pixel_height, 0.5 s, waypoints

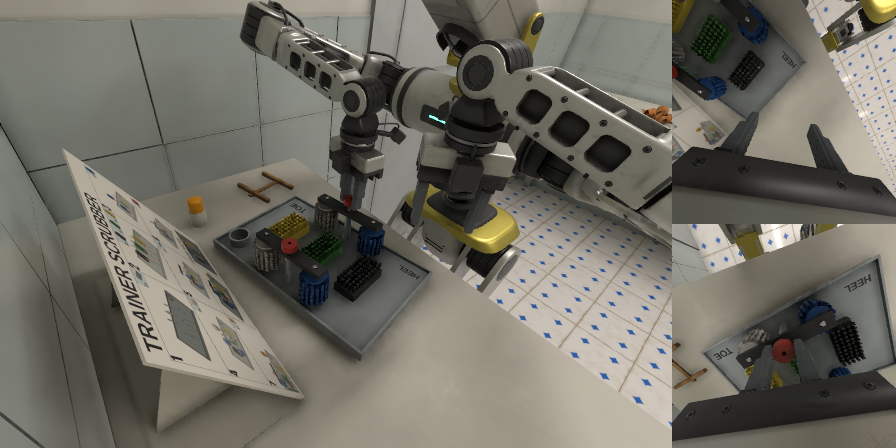R 59 384 579, 0 100 0, 58 0 -82, 29. L 180 289 396, 0 100 0, 99 0 -17, 68. Base. Camera 511, 4 61 79, 100 -7 0

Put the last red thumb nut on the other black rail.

R349203116500500500472 L442218222500499500500 B499500500
